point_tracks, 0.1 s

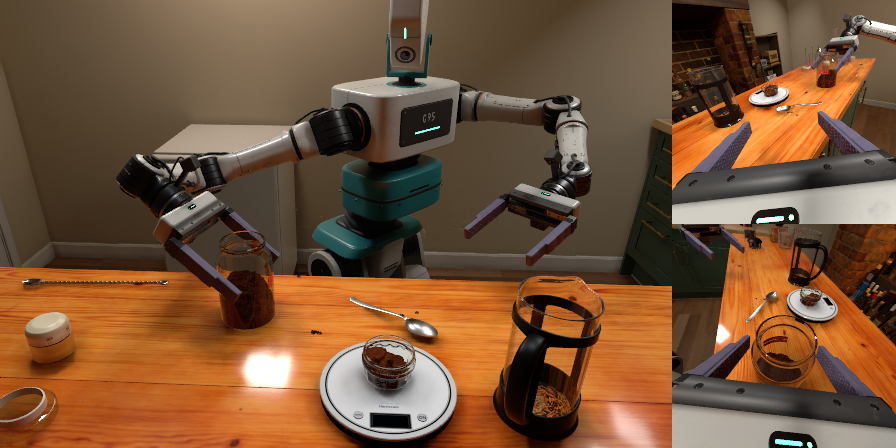R -142 85 841, 76 65 -3, -37 39 -84, 124. L 306 37 917, -75 50 -42, -62 -34 71, 124. Camera 524, 0 -91 -42
0: (199.5, 227.1, 0.845)
1: (272.0, 253.6, 0.902)
2: (229.3, 293.8, 0.781)
10: (535.5, 210.9, 0.968)
11: (467.3, 229.3, 0.968)
12: (533.3, 257.2, 0.867)

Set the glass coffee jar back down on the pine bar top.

0: (198.3, 226.2, 0.844)
1: (270.9, 252.7, 0.901)
2: (228.0, 292.9, 0.780)
10: (535.5, 210.8, 0.968)
11: (467.3, 229.2, 0.968)
12: (533.3, 257.2, 0.866)
